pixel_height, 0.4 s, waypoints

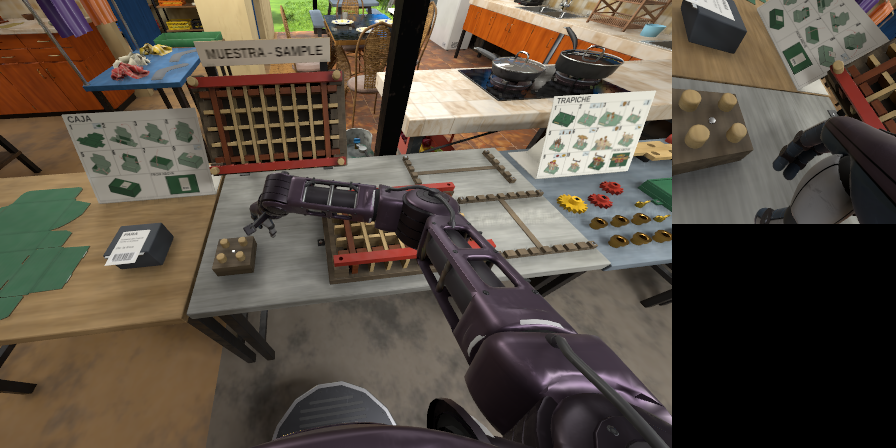R -180 477 386, 1 100 -1, -70 1 71, 33, tips 13 16 105, 20 62 105, 6 63 105, -8 34 56, -18 33 50. Base. Camera 601, 0 76 64, 100 0 0

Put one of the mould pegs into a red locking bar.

R237228109501485501501t500500500i500499500m500500500r500500500l501499500 B500500500
